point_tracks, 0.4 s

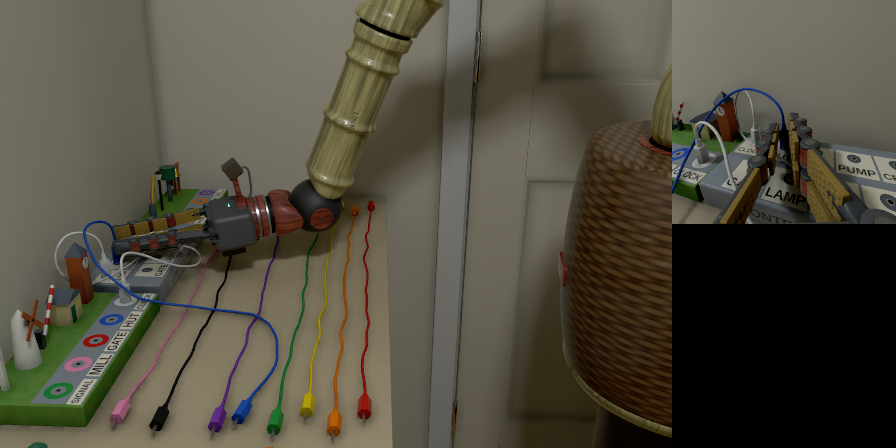R -298 26 955, -96 19 -19, -25 -36 90, 12. Base. Camera 433, -1 -93 -36
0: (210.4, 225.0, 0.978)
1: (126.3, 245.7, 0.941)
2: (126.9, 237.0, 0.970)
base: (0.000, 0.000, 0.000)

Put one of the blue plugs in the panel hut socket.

0: (215.8, 234.5, 0.983)
1: (132.7, 255.1, 0.951)
2: (133.0, 249.6, 0.969)
